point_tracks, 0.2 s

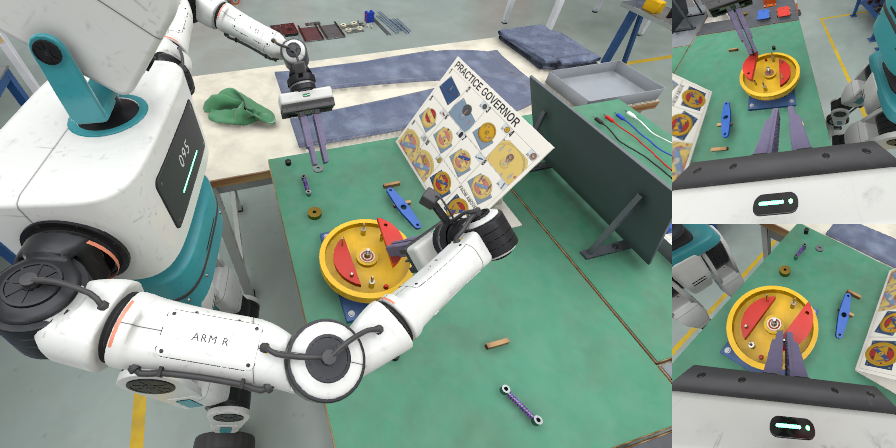R 125 52 767, -39 14 91, 78 -48 40, 5. L -40 -159 891, 23 97 2, -95 23 -20, 16. Base. Camera 735, 0 -65 -76
0: (429.5, 242.3, 0.658)
1: (389.9, 250.7, 0.762)
2: (398.4, 244.6, 0.772)
10: (307.4, 110.4, 0.889)
11: (311.4, 159.8, 0.888)
12: (325.6, 157.0, 0.895)
base: (0.000, 0.000, 0.000)

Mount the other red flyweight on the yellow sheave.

0: (430.5, 241.4, 0.660)
1: (391.0, 250.4, 0.764)
2: (397.4, 245.3, 0.772)
10: (307.2, 110.4, 0.889)
11: (311.2, 159.8, 0.888)
12: (325.5, 156.9, 0.895)
